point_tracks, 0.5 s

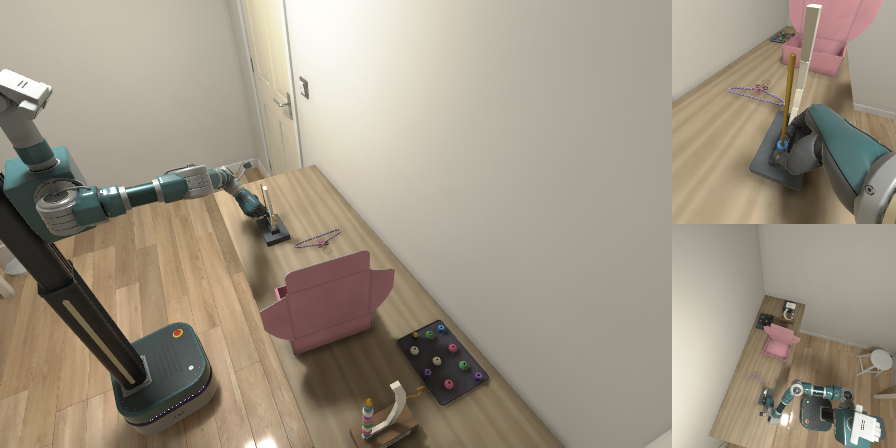R -287 -48 1497, 52 46 72, 46 55 -69, 5, tips 15 33 124, 16 61 125, 7 45 63, -10 43 56, -22 42 51. Base. Camera 1000, -4 -76 -65
0: (246.2, 196.6, 1.411)
1: (265.3, 209.9, 1.505)
2: (267.2, 213.1, 1.488)
3: (0.015, 0.033, 0.124)
4: (0.016, 0.061, 0.125)
5: (0.007, 0.045, 0.063)
6: (-0.010, 0.043, 0.056)
7: (-0.022, 0.042, 0.051)
base: (0.000, 0.000, 0.000)

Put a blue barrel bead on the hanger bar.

0: (246.4, 198.0, 1.415)
1: (265.6, 211.4, 1.508)
2: (267.2, 214.0, 1.494)
3: (0.016, 0.045, 0.121)
4: (0.017, 0.050, 0.121)
